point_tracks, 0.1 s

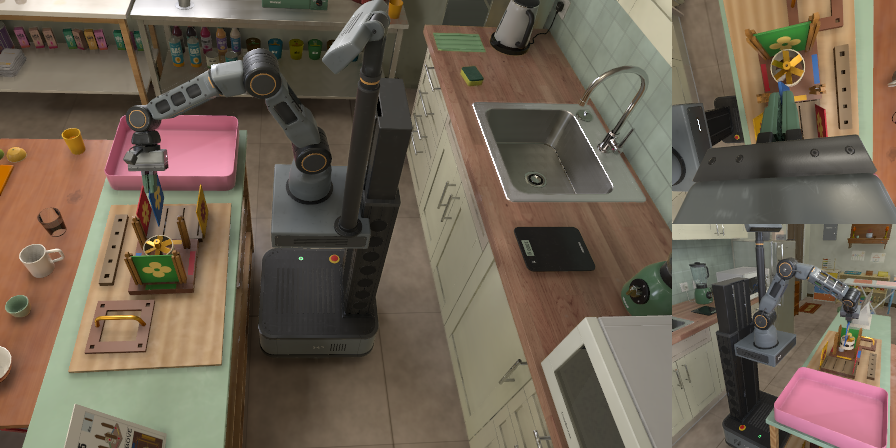R -512 -100 1375, 0 97 26, -99 3 -11, 3. Base. Camera 1336, 7 -62 -78
0: (145.5, 143.1, 1.344)
1: (153.9, 186.7, 1.377)
2: (145.5, 186.9, 1.374)
base: (0.000, 0.000, 0.000)

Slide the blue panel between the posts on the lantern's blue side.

0: (131.2, 145.0, 1.295)
1: (139.6, 190.2, 1.327)
2: (131.8, 190.4, 1.325)
